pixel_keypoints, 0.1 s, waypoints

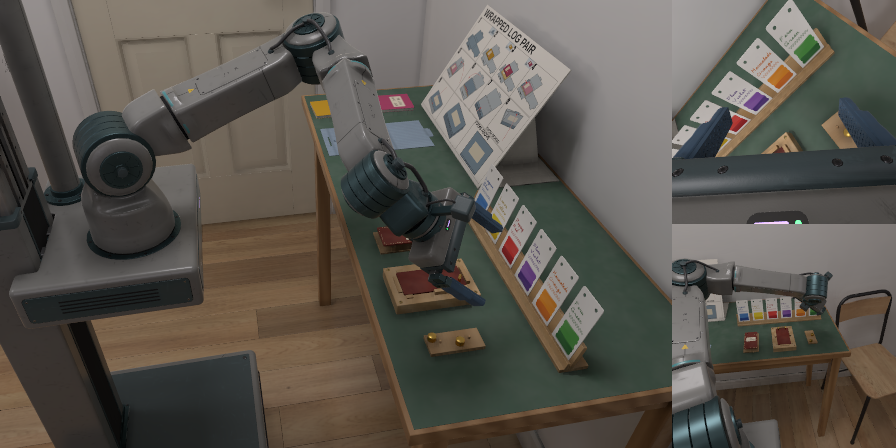R 218 56 852, 75 48 46, -32 86 -39, 110. Base. Camera 715, 0 -79 -61

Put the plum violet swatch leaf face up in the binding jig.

R603492536656493546656601523 B500500500
